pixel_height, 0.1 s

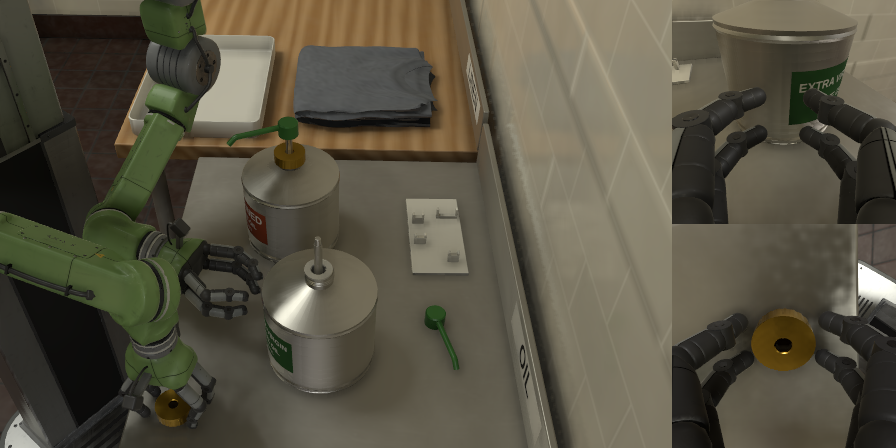R -239 921 591, 0 100 0, -97 0 24, 57, tips 18 -37 147, 18 36 146, -18 36 146, -18 -36 146. L -139 853 754, 91 17 -38, -38 0 -92, 30, tips 19 23 147, 18 -23 147, -18 -23 146, -18 23 146. Base. Camera 938, 0 68 73, 100 0 0

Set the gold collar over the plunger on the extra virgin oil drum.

R172404017500500500488t500509500i500492500m500492500r500508500 L246290085500500500499t500500500i500500500m500500500r500500500 B500500500
